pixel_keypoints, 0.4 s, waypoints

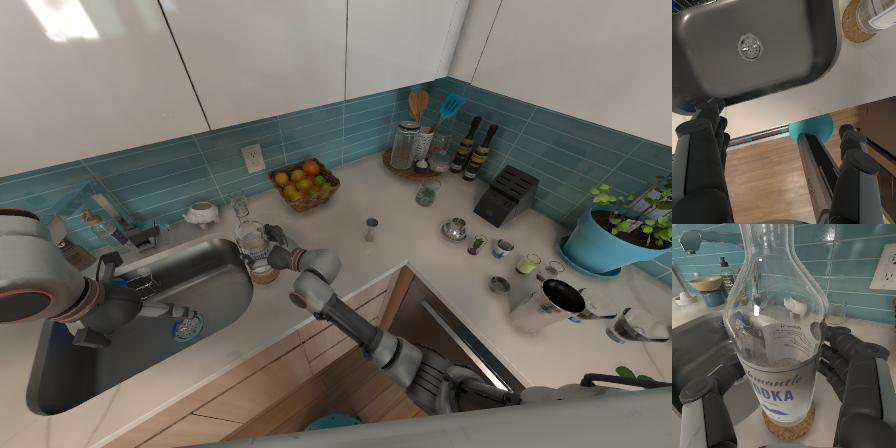R -233 60 668, -86 -20 47, 47 -65 60, 73, tips 0 -47 144, 23 41 146, 0 43 146, -23 42 147. L -371 193 454, -3 55 83, 98 -15 14, 126, tips 0 76 145, 23 -74 147, 0 -74 147, -23 -74 147. Base. Camera 675, 0 -69 -73

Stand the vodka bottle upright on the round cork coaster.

R452555524412553531430525516t500537492i500480497m500480498r500480497 L263621499t500500500r500501500 B500500500
